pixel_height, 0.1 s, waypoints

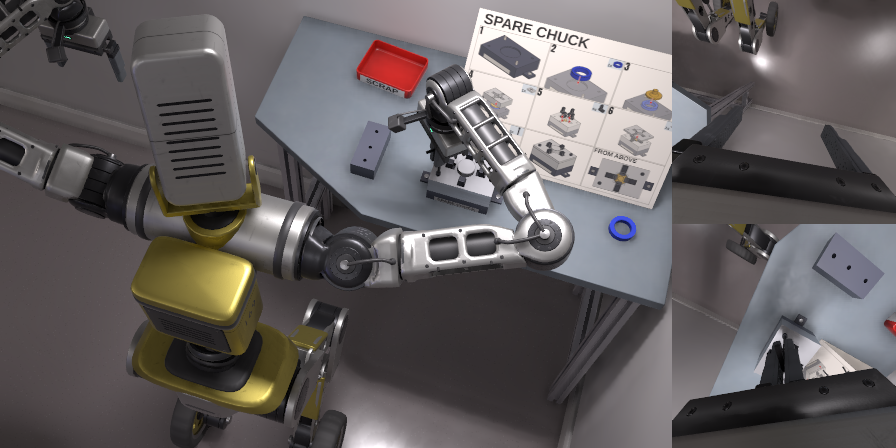R 160 1272 817, 0 100 0, -40 0 92, 4. L -476 1173 961, 0 100 0, -95 0 31, 110. Base. Camera 1408, -2 88 47, 100 2 0

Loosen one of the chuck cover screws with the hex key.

R439158137500416500496 L090065234 B500500500
